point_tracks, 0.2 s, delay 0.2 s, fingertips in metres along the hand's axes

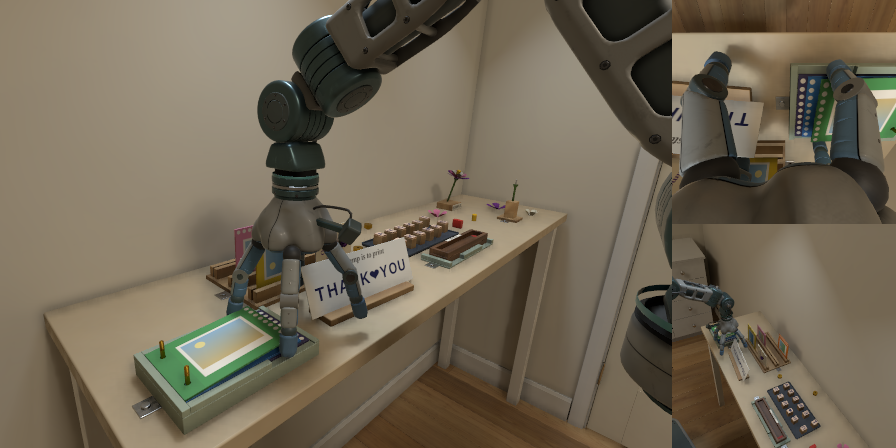R -59 115 525, -4 96 28, -100 -3 -4, 157, tips 0 -93 158, 82 0 162, 0 82 162, -94 0 158. Base. Camera 1106, 4 -96 -29
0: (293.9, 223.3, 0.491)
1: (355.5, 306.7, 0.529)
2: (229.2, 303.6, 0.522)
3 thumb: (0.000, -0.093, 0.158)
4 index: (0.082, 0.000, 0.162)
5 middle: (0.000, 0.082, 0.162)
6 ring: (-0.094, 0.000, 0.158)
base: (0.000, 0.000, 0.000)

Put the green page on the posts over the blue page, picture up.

0: (295.3, 223.4, 0.493)
1: (357.9, 306.5, 0.530)
2: (229.4, 303.4, 0.523)
4 index: (0.088, 0.000, 0.159)
5 middle: (0.000, 0.087, 0.159)
6 ring: (-0.093, 0.000, 0.158)
